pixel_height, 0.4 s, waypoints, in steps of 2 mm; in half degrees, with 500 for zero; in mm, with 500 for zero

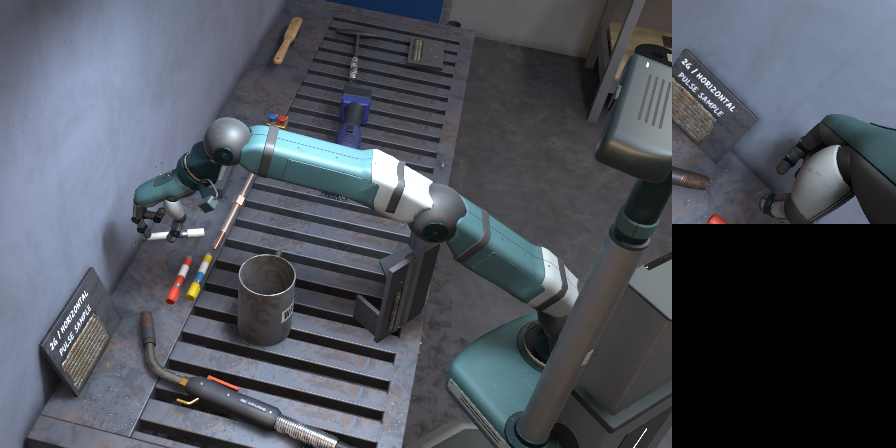R -212 941 968, -1 100 -3, -99 -1 14, 14, tips 15 26 124, 15 68 125, 6 44 75. Camera 1908, 7 67 74, 99 -10 0

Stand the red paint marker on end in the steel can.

R161274431499501499499t500500501i500500500m500500500
